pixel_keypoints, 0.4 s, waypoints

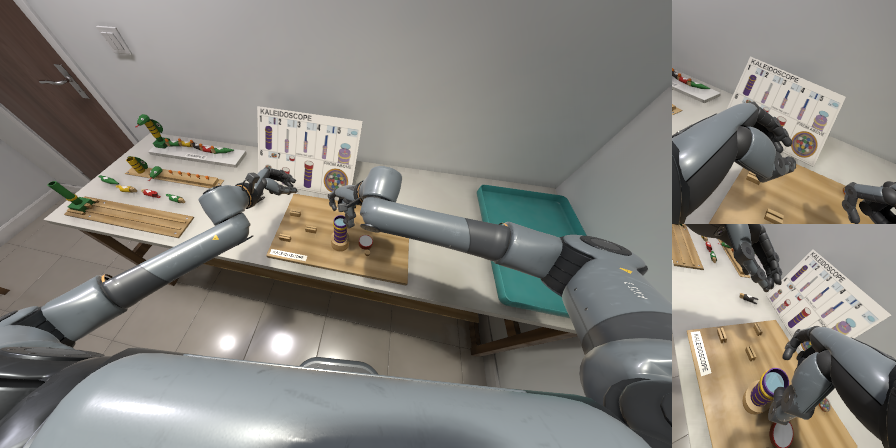R 16 -23 675, -13 66 74, -42 -72 56, 26, tips 17 17 108, 27 77 109, 6 44 72, -13 40 65. L -134 -114 671, 77 11 63, 34 76 -55, 16, tips 17 -31 124, 25 -64 125, 6 -63 124, -13 -40 66. Base. Head 5 54. Camera 706, 0 -59 -81

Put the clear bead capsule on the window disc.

R511434479507489485502476478t500500499i500498500m500500503r500500502 L414428500456446504453437496t500500500i500500500m500500500r500500500 B500500500
